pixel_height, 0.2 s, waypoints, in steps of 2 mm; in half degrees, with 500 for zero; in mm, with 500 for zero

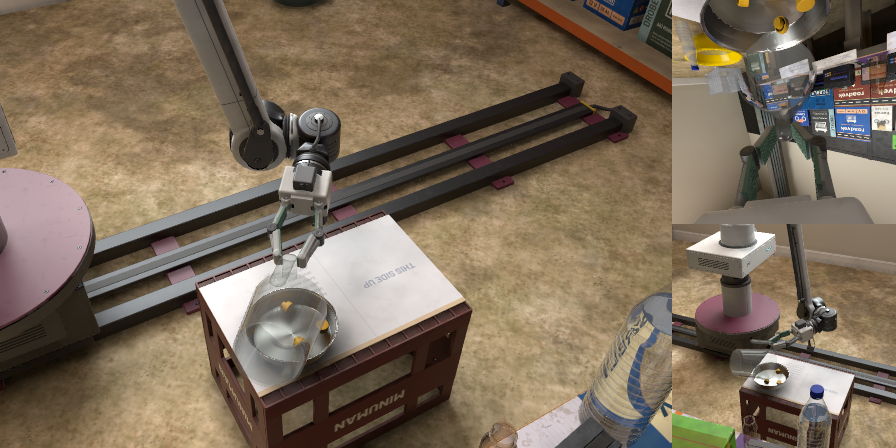R -50 738 691, -15 16 -98, 99 0 -15, 23. Camera 1211, 2 70 72, 100 -2 0

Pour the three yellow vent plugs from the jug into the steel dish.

R290255236499500500478
